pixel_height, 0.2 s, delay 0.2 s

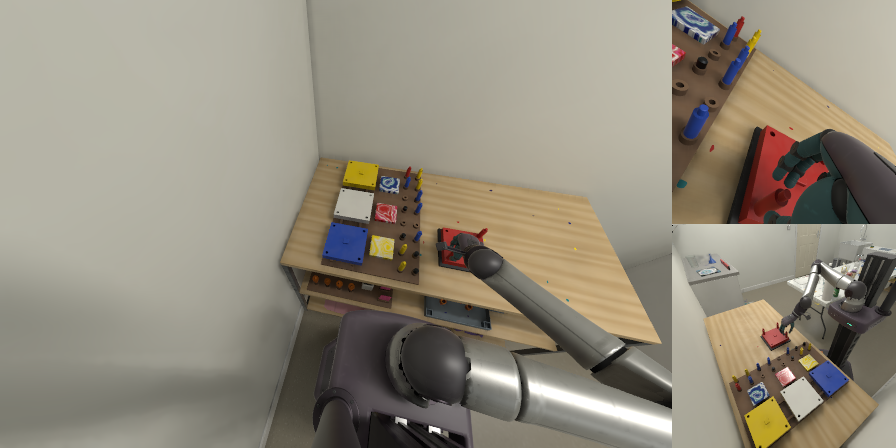R 415 716 353, 4 99 10, 41 -11 91, 30, tips 15 24 124, 24 69 125, 6 69 125, -10 40 64, -21 39 59. Base. Camera 800, 0 83 55, 100 0 0

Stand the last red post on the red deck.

R449232118500497500499t500500500i500500500m500501500r500500501l501500500
